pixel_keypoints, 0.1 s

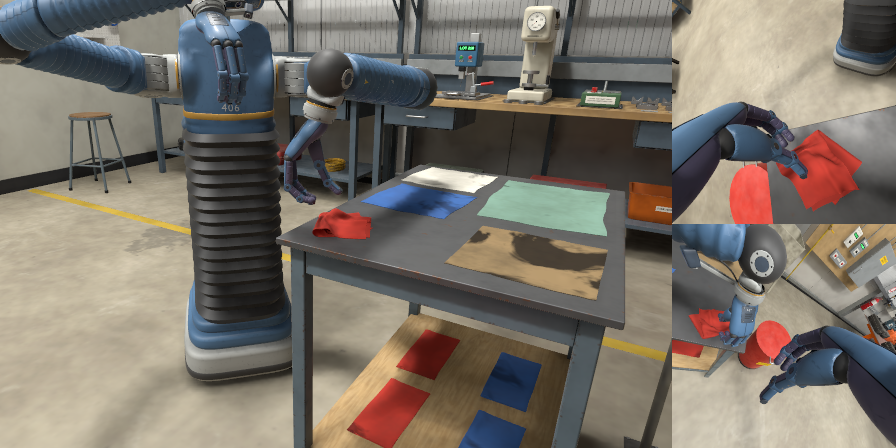R -211 -253 931, -4 92 38, 50 35 -79, 42, tips 15 13 144, 23 70 142, 6 70 142, -11 70 137. L -25 -66 972, 37 88 30, 93 -34 -15, 40, tips 15 -14 144, 23 -69 142, 6 -69 142, -11 -69 137. Camera 1141, 2 -94 -34

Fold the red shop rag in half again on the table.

R390209500387304502398310497t500500500i500500500m500499500r500500500 L466369494503439506475458497t500500500i500500500m500500500r500500500
